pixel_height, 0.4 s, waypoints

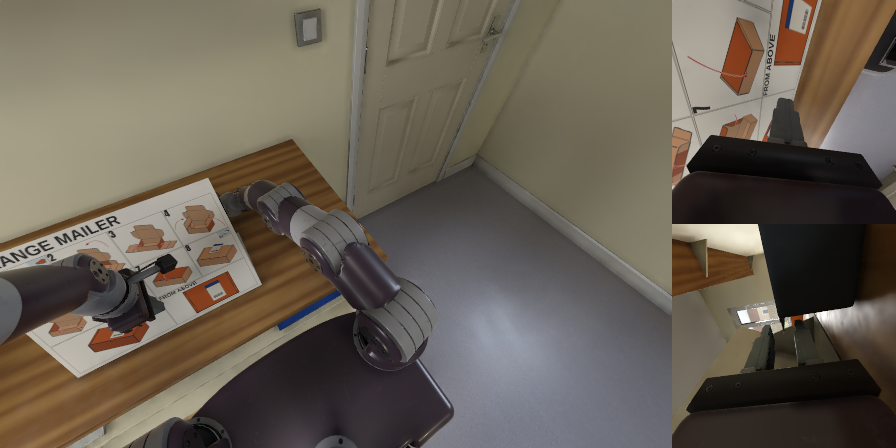R -455 591 402, -86 -1 -51, -2 100 0, 30. L -374 549 177, -11 98 17, 51 20 -84, 0. Base. Head -32 54. Camera 666, 0 81 58, 100 0 0

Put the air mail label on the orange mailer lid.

R160231074500500500500 L154307116 B500500500 E501500
